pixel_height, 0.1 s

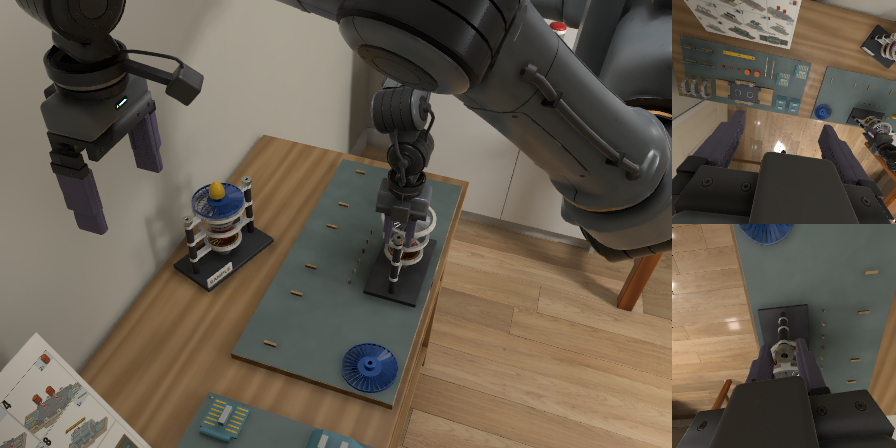R 146 848 885, 0 100 0, -97 0 25, 30. L -210 417 499, 0 100 0, 32 0 95, 94. Base. Camera 1042, 2 68 73, 100 -3 0

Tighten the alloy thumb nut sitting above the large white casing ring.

R398236194500447500500 L120187625
